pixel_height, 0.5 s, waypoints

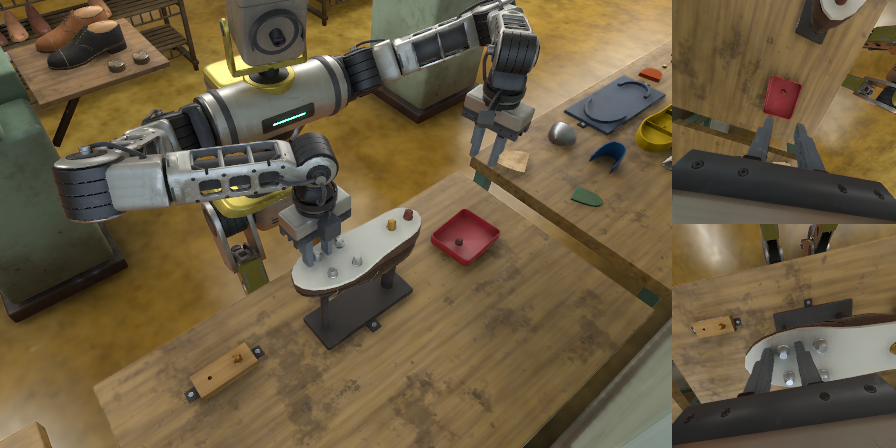R -28 643 511, 1 100 0, 77 0 64, 30. L 288 584 708, 0 100 0, -71 0 70, 30. Base. Camera 862, 0 74 67, 100 -1 0

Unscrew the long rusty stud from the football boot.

R314246239500501500500 L458166278500620500500 B500500500
